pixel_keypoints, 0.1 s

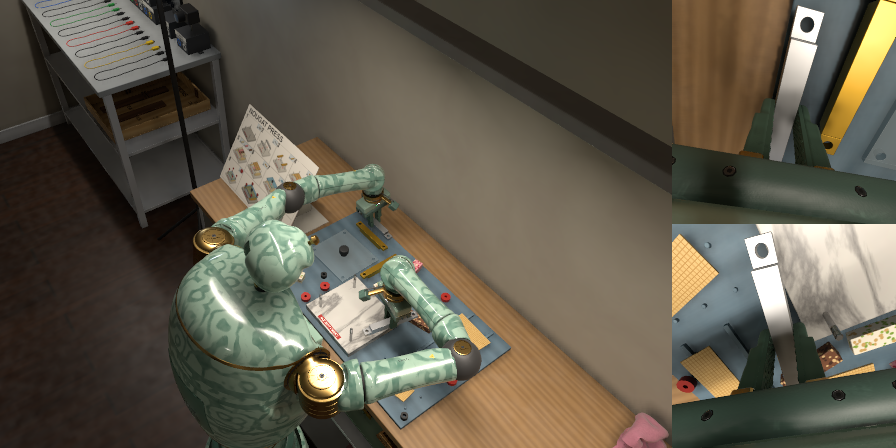R 153 269 1695, -2 70 71, -41 -66 63, 19. L 130 -10 2064, 7 65 76, -80 49 -34, 19. Base. Camera 2354, 2 -70 -71

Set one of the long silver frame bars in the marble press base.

R552577500550625501548612499 L536459501533497502540492500 B500500500
